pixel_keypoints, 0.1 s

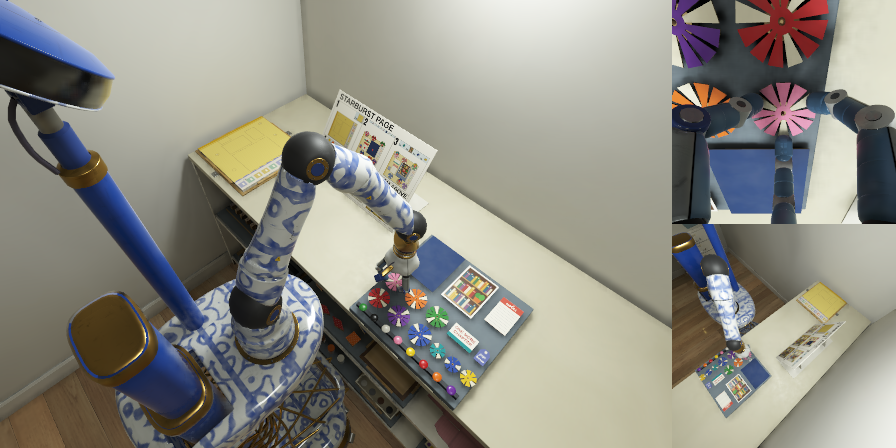R 174 159 1067, 0 61 79, -22 -77 60, 44, tips 0 -29 146, 27 15 146, -27 15 146. Base. Camera 983, 0 -62 -79

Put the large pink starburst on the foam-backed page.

R565547500562591504557571495t500505499i494497499m507496498 B500500500
